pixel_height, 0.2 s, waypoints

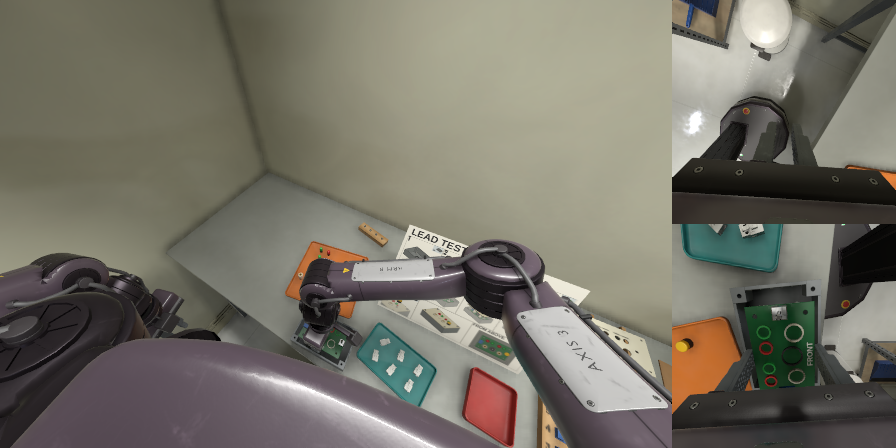R -32 683 163, 0 100 -1, -44 -1 -90, 75. L -390 597 149, 0 100 0, 23 0 97, 19. Base. Head 20 50. Camera 756, 0 77 64, 100 0 0

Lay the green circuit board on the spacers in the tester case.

R323333062500500500492 L177329159500500500500 B500500500
